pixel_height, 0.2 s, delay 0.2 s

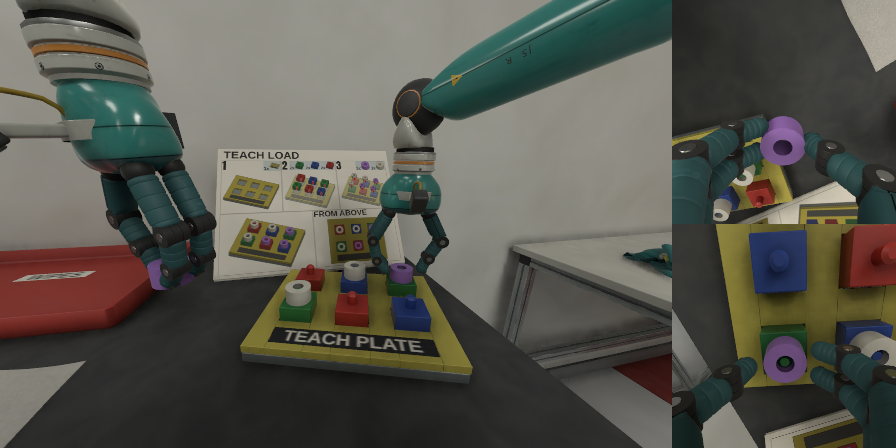R 111 160 344, -2 100 1, -99 -2 11, 43, tips 0 -31 145, 12 30 146, -12 29 146. L -162 91 199, 6 99 9, -91 1 42, 27, tips 0 23 145, 12 -20 147, -12 -22 147. Base. Head 5 15. Camera 232, 0 26 97, 100 0 0

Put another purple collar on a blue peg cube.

R416233126500497500499t500501500i500500500m500500500 L233260135500500500485t500483494i500513496m500514496 B500500500
